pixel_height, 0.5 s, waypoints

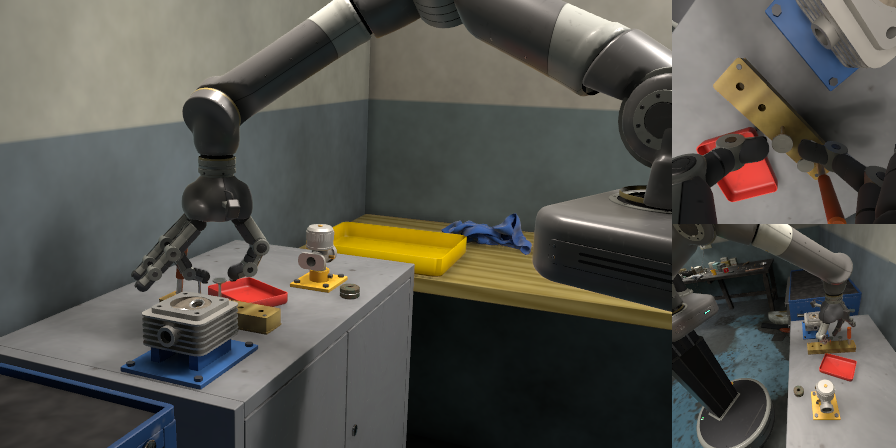R -186 364 1164, 0 100 0, -94 0 -35, 29, tips 0 -28 158, 30 125 157, 0 25 160, -30 124 157. Camera 436, 0 22 97, 100 -2 0

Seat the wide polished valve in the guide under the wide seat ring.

R217279070500500500491t500504500i500500499m500495500r500500500
